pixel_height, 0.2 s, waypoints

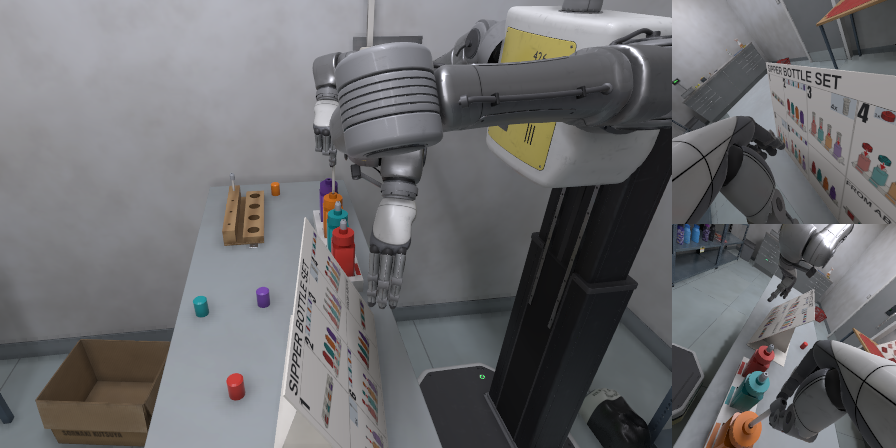R -7 433 1061, 1 100 -1, -11 -1 -99, 4, tips 16 35 135, 17 62 136, 7 49 70, -11 46 62. L 85 487 627, 0 100 0, 21 0 98, 104, tips 9 10 133, 25 -112 135, 6 -113 135, -11 -113 131. Base. Camera 696, 0 51 86, 100 -1 0

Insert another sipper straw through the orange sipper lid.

R331161257500500500496t501508498i501491497m500499500r500500500 L380277209500500500500t500500500m500500500r500500500 B500500500
